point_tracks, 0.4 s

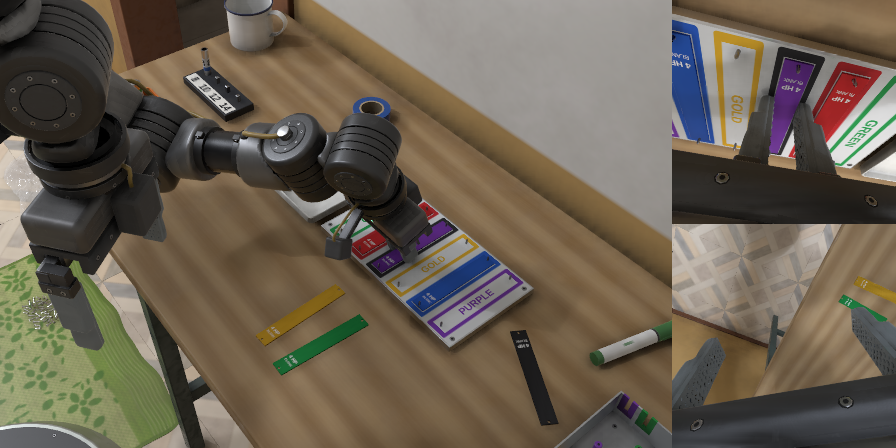R -180 45 614, 0 70 72, 26 -69 67, 110. L 88 30 975, 28 50 82, -61 -57 55, 19. Camera 746, 0 -70 -72
0: (85.7, 170.1, 0.528)
1: (83.4, 338.9, 0.571)
2: (154.0, 223.3, 0.658)
10: (380.3, 198.0, 0.877)
11: (391.3, 237.3, 0.986)
12: (410.4, 254.2, 0.964)

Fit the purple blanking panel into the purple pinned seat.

0: (85.8, 169.8, 0.528)
1: (83.5, 338.7, 0.571)
2: (154.1, 223.1, 0.658)
10: (380.9, 190.0, 0.868)
11: (396.7, 234.6, 0.971)
12: (406.7, 243.4, 0.960)
